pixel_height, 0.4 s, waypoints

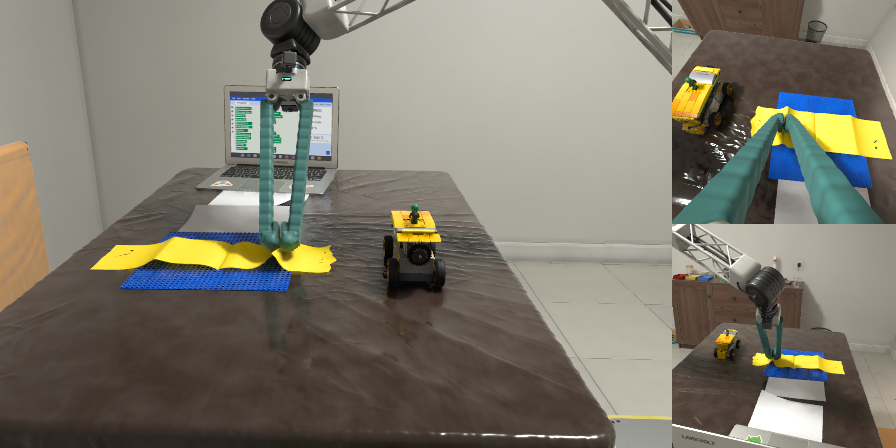R -93 327 899, -2 82 -58, -100 0 3, 0. Camera 368, 0 32 95, 100 -1 0

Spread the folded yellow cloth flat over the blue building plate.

R280242029501500500540
